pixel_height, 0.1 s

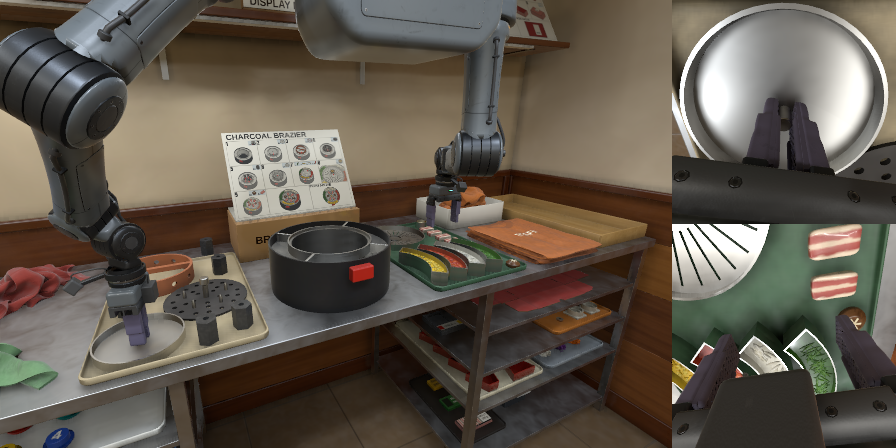R 355 346 1118, 0 100 0, 90 0 44, 94. L -408 425 607, 0 100 0, -22 0 98, 13. Base. Camera 448, 0 30 95, 100 1 0

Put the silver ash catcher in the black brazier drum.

R442219103 L138330033500500500487 B500500500
